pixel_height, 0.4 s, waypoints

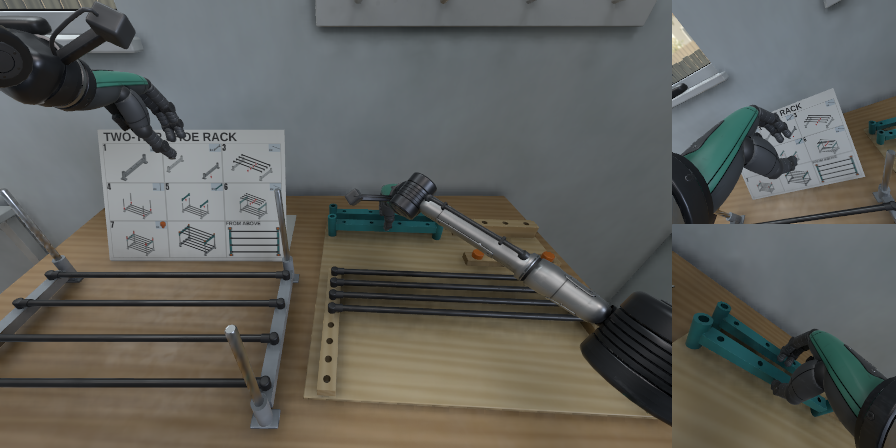R 126 407 568, 2 96 27, 4 -28 96, 30, tips 15 24 124, 24 70 125, 6 69 125, -10 40 66, -21 39 59. L -261 159 433, 21 92 32, 17 29 -94, 30, tips 15 -24 125, 24 -69 126, 6 -69 126, -10 -40 66, -21 -39 59. Base. Head 0 27. Camera 471, 0 60 80, 100 0 0

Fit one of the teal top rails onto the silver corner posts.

R385224045500500502487t500507500i500492500m500493500r500500499l500500500 L170140312500500500501t500500500i500501500m500501500r500499498l500500500 B500500500
